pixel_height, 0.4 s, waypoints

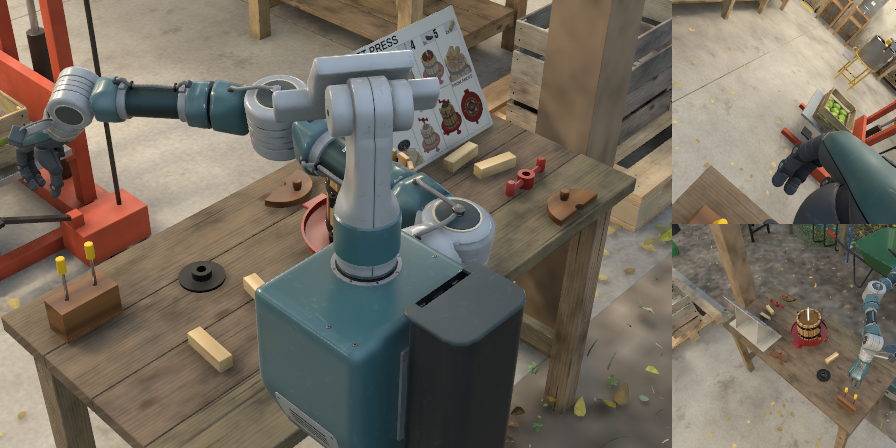R -487 944 1384, 0 100 0, -80 0 61, 30, tips 15 24 124, 24 69 125, 7 69 125, -10 40 66, -22 39 60. Base. Camera 1258, 0 59 80, 100 0 0

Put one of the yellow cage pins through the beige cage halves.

R058258164500501501500t500500500m500500499r500500500l500500500 B500500500
